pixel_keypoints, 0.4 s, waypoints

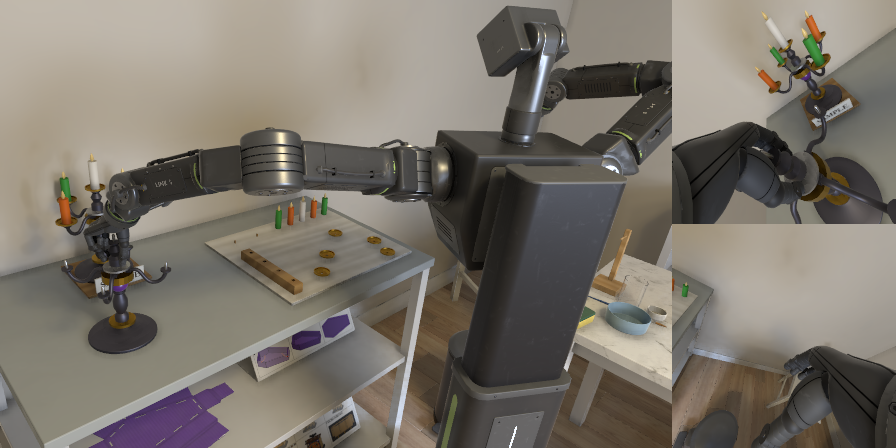R 525 -242 1498, -8 91 42, -24 -42 87, 81, tips 13 -10 103, 18 89 104, 3 90 105, -11 90 102, -24 88 86. L -448 69 1040, -8 92 39, 87 25 -42, 29, tips 15 -18 105, 21 -61 105, 5 -60 105, -8 -33 49, -18 -34 44. Base. Camera 1543, 9 -91 -42

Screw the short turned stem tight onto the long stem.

R688312501688382501670367501 L275466503295546524266548488t499500500i499500500m500500500r500500503l500500503 B500500500
